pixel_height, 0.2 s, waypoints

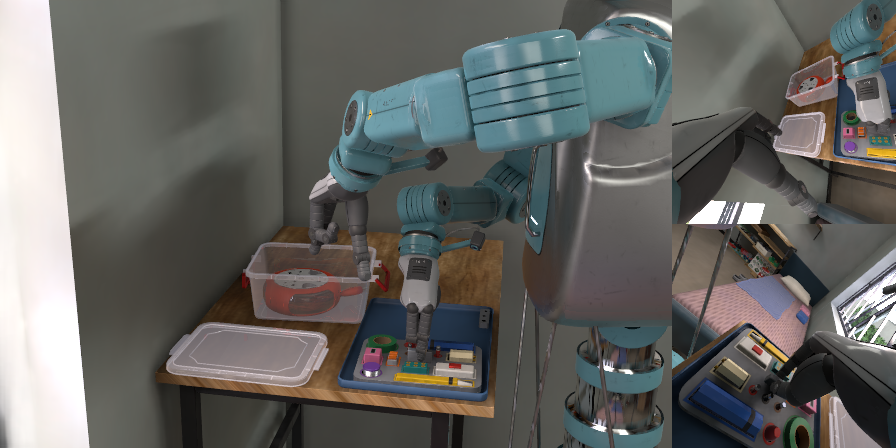R 130 562 1167, 0 100 -4, -23 -4 -97, 0, tips 16 37 124, 17 55 125, 6 45 64. L 5 377 1051, 0 100 0, 55 0 -83, 71, tips 15 12 123, 15 -104 124, 6 -44 74. Base. Camera 598, 0 30 95, 100 -1 0

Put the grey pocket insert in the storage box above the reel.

R420343044500500500501t504529486i505470484m500500500 L337257221500500500501t500500500i500498500m500500500 B500500500
